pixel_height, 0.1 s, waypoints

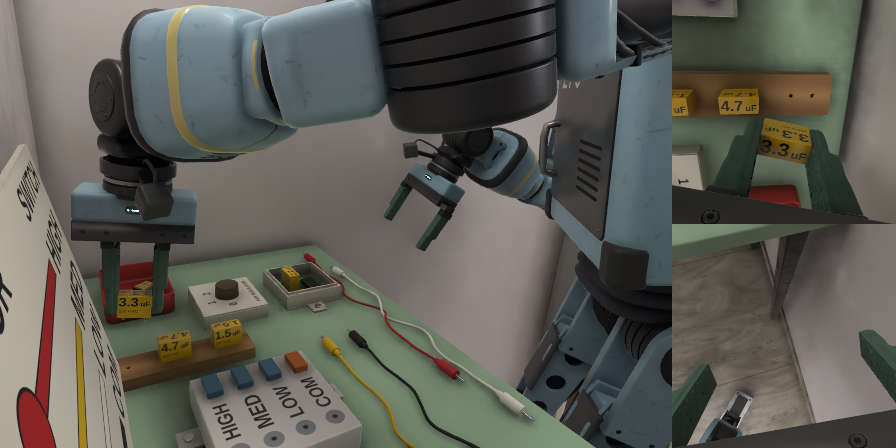R 150 266 825, -46 89 -3, -42 -19 88, 110. L -204 234 430, -9 99 -4, -95 -10 -31, 33. Base. Camera 323, 2 31 95, 100 -5 0

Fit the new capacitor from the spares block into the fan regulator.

R405227057 L188278092499536497490 B500500500
